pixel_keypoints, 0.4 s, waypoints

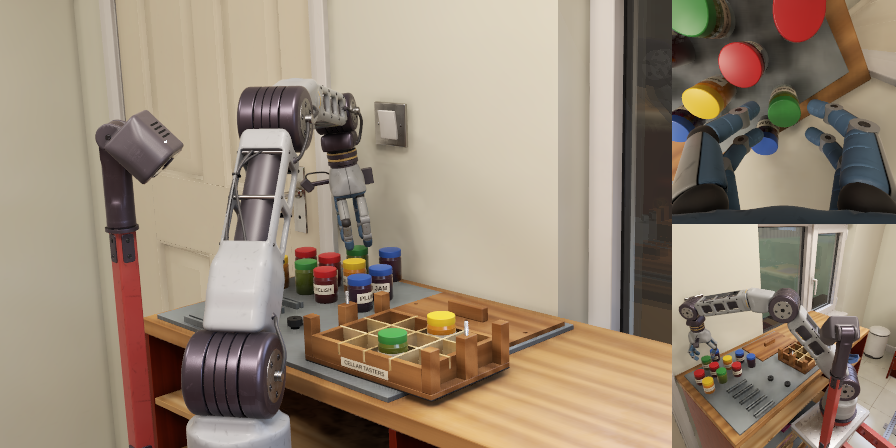R 40 27 2181, 17 96 23, -10 -22 97, 52, tips 18 -34 147, 18 34 146, -18 34 147, -18 -34 147. Base. Camera 601, -5 -97 -22

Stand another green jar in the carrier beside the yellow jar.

R510445502521536505518525500t500505500i500495500m500495500r500505500 B500500500
